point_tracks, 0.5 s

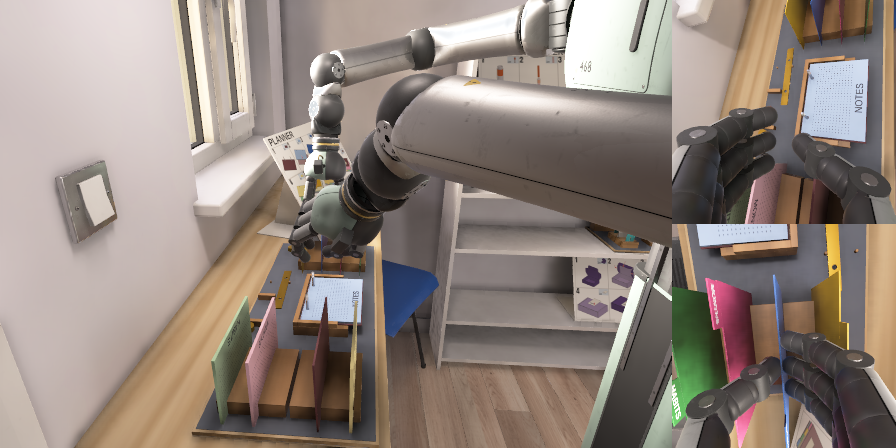R -26 -16 919, -3 98 18, -100 -4 7, 0, tips 0 -10 145, 23 6 147, 0 6 147, -23 6 147. L -24 33 609, -36 41 83, 90 40 19, 12, tips 0 16 145, 23 -14 146, 0 -14 146, -23 -14 147. Base. Camera 455, 0 -92 -38
0: (324.7, 162.3, 0.897)
1: (328.0, 216.1, 0.918)
2: (319.2, 215.8, 0.919)
3: (0.000, -0.010, 0.145)
4: (0.023, 0.006, 0.147)
5: (0.000, 0.006, 0.147)
6: (-0.023, 0.006, 0.147)
10: (350.9, 209.6, 0.509)
11: (328.9, 249.2, 0.612)
12: (309.3, 240.7, 0.606)
13: (0.000, 0.016, 0.145)
14: (0.023, -0.014, 0.146)
15: (0.000, -0.014, 0.146)
16: (-0.023, -0.014, 0.147)
base: (0.000, 0.000, 0.000)

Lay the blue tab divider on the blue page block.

0: (324.5, 125.4, 0.872)
1: (326.9, 181.4, 0.870)
2: (317.4, 181.1, 0.871)
3: (0.000, 0.019, 0.126)
4: (0.023, -0.010, 0.138)
5: (0.000, -0.010, 0.138)
6: (-0.023, -0.009, 0.138)
10: (275.2, 183.1, 0.449)
11: (299.4, 226.4, 0.559)
12: (275.6, 224.3, 0.560)
16: (-0.023, -0.014, 0.146)
